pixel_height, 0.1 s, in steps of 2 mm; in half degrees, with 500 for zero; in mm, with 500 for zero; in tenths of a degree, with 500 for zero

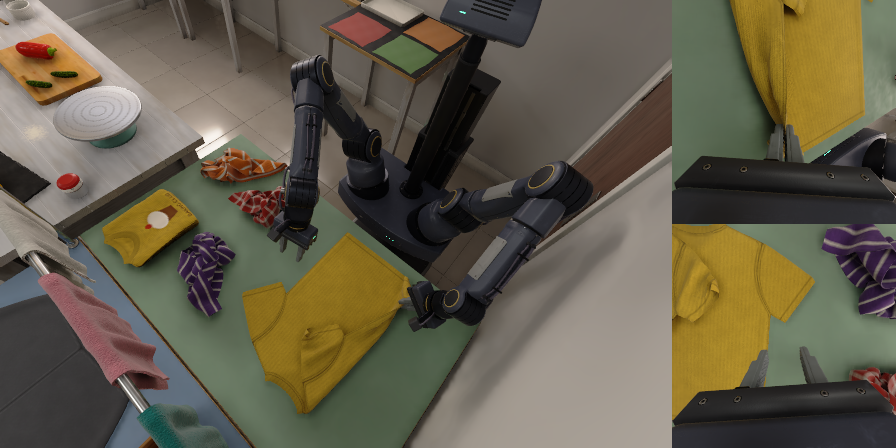R -68 823 396, -14 97 -22, -86 -1 51, 44. L 258 879 273, -34 90 29, -41 -42 81, 2. Base. Camera 1747, 6 86 51, 100 -7 0

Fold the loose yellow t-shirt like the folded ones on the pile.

R290251462 L406306432505506511498 B500500500
